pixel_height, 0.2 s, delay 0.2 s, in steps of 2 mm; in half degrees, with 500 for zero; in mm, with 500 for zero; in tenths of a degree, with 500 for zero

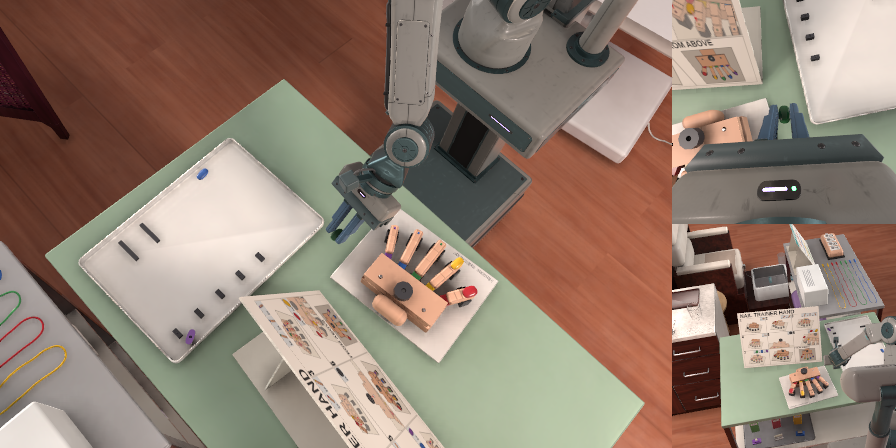R 67 966 411, -44 82 -36, -64 0 77, 16. Base. Camera 1904, 6 91 40, 100 -7 0

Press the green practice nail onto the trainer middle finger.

R395227470501485500493 B500500500
